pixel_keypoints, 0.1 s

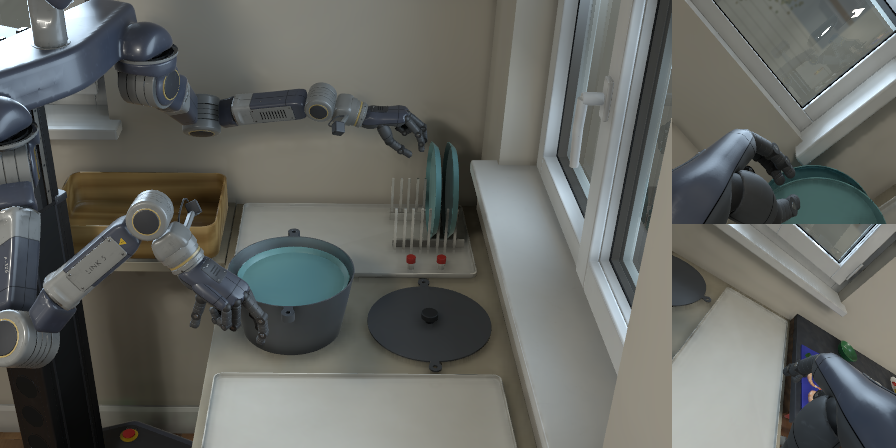R -178 172 1558, -1 86 51, 96 14 -22, 96, tips 15 -13 123, 24 106 124, 6 106 125, -10 40 66, -21 39 60. L 177 -172 2137, 58 71 40, -81 46 35, 17, tips 15 -31 124, 23 -63 126, 6 -63 125, -10 -40 66, -21 -39 60. Base. Camera 1206, 1 -86 -51

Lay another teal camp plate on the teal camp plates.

R389563500t500500500i500500500m500500500r500500500l500500500 L553319513576382513592366512t500500500r500500500l500500500
